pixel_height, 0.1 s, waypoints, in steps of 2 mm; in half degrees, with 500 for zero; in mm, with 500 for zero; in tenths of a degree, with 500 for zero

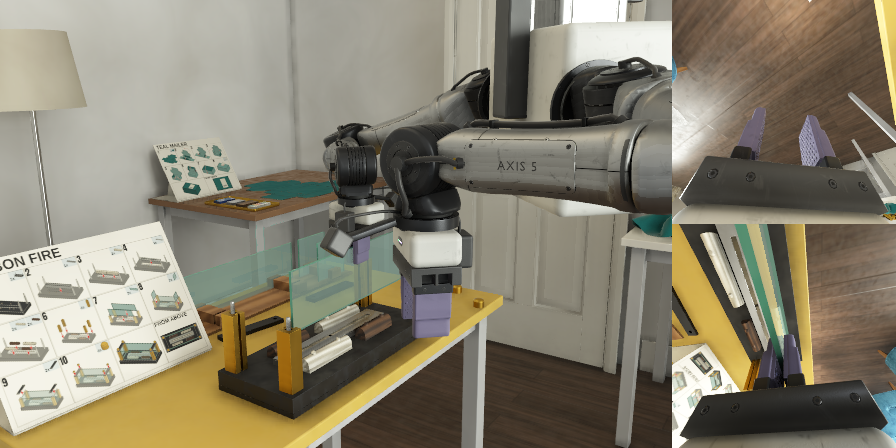R 33 337 1164, 1 100 1, 79 0 -61, 5. L 91 260 653, 0 100 0, -11 0 99, 44. Base. Camera 1369, -1 23 97, 100 3 0

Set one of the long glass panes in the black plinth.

R357274497500500500495 L423315555500501500500 B500500500
